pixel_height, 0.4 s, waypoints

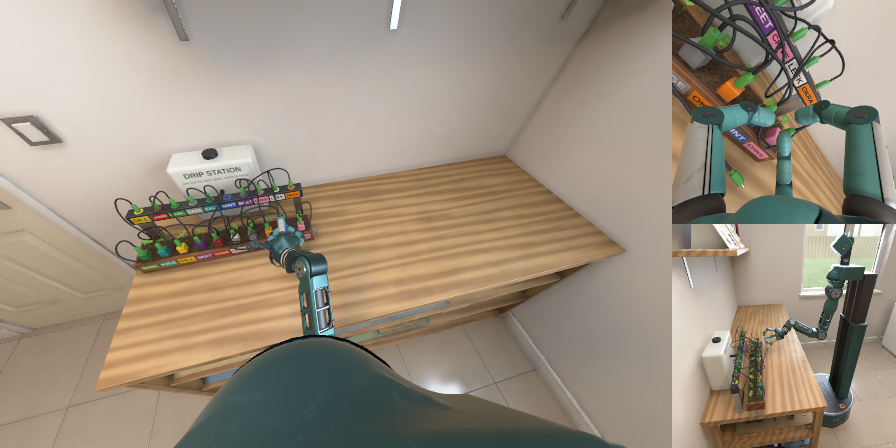R -175 571 466, -24 21 95, 84 -45 31, 26, tips 0 -20 136, 20 11 137, -18 10 136. Base. Camera 710, 0 77 64, 100 0 0

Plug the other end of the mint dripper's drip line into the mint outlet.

R282228154501500499499t500499500i499499499m500500500 B500500500
